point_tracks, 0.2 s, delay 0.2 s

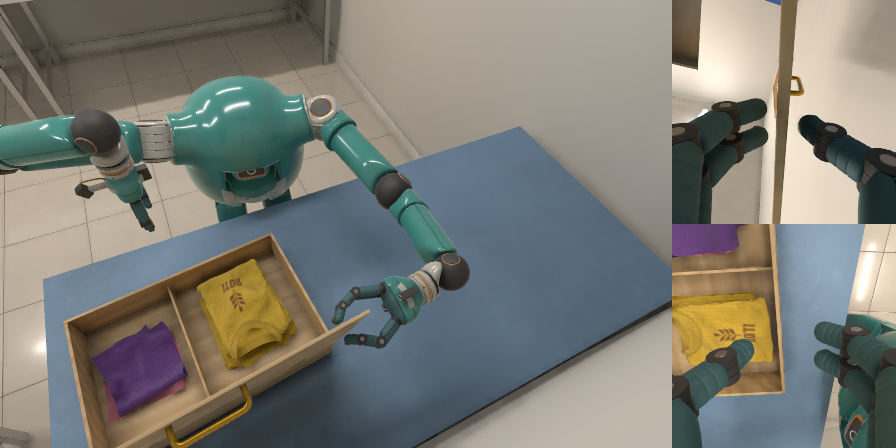R -410 -19 830, -6 57 82, -50 -73 47, 44, tips 0 -31 146, 12 30 147, -12 30 147. L 19 180 670, -87 37 -33, 47 83 -29, 22, tips 0 19 145, 12 -20 146, -12 -19 147. Base. Camera 1030, 5 -57 -82
0: (122.5, 176.9, 0.732)
1: (148.6, 224.9, 0.815)
2: (140.5, 203.5, 0.845)
3: (0.000, -0.031, 0.146)
4: (0.012, 0.030, 0.147)
5: (-0.012, 0.030, 0.147)
10: (401.8, 296.6, 0.710)
11: (351.7, 337.8, 0.664)
12: (340.2, 315.9, 0.676)
13: (0.000, 0.019, 0.145)
14: (0.012, -0.020, 0.146)
15: (-0.012, -0.019, 0.147)
base: (0.000, 0.000, 0.000)

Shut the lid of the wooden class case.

0: (122.5, 177.0, 0.731)
1: (148.5, 224.9, 0.815)
2: (140.5, 203.7, 0.845)
3: (0.000, -0.032, 0.145)
5: (-0.012, 0.030, 0.146)
10: (401.9, 296.6, 0.710)
11: (350.3, 335.0, 0.666)
12: (341.7, 318.6, 0.675)
13: (0.000, 0.015, 0.145)
14: (0.012, -0.015, 0.146)
15: (-0.012, -0.015, 0.146)
